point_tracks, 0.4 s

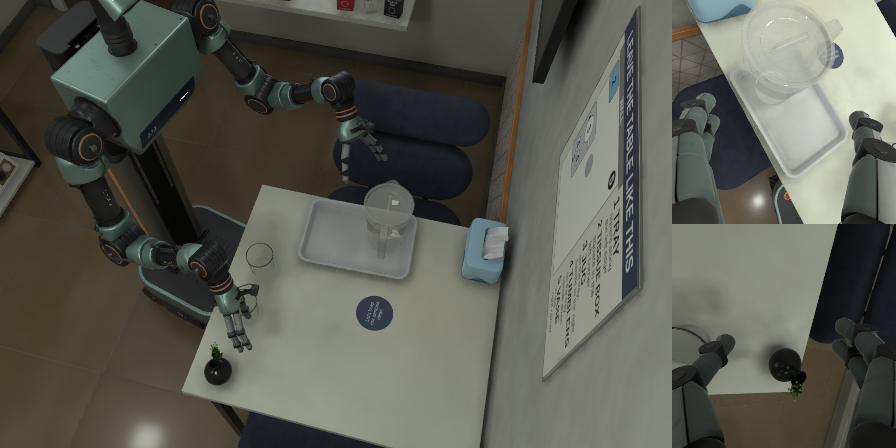R -232 270 1490, 29 80 53, 5 54 -84, 98, tips 0 -58 146, 12 57 147, -12 57 147. L 79 -163 1651, 31 87 38, -71 48 -51, 126, tips 0 75 145, 12 -74 147, -12 -74 147. Base. Camera 1580, -1 -51 -86
0: (226.3, 294.4, 1.426)
1: (246.3, 313.0, 1.540)
2: (242.7, 345.1, 1.440)
3: (0.000, -0.058, 0.146)
4: (0.012, 0.057, 0.147)
5: (-0.012, 0.057, 0.147)
10: (350.1, 126.2, 1.605)
11: (344.7, 177.0, 1.614)
12: (380.1, 154.9, 1.689)
13: (0.000, 0.075, 0.145)
14: (0.012, -0.074, 0.147)
15: (-0.012, -0.074, 0.147)
base: (0.000, 0.000, 0.000)

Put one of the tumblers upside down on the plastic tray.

0: (203.6, 279.8, 1.471)
1: (236.5, 280.7, 1.588)
2: (229.2, 320.5, 1.521)
3: (0.000, -0.059, 0.146)
4: (0.012, 0.058, 0.147)
10: (349.9, 126.2, 1.605)
11: (344.6, 177.0, 1.613)
12: (379.9, 154.8, 1.689)
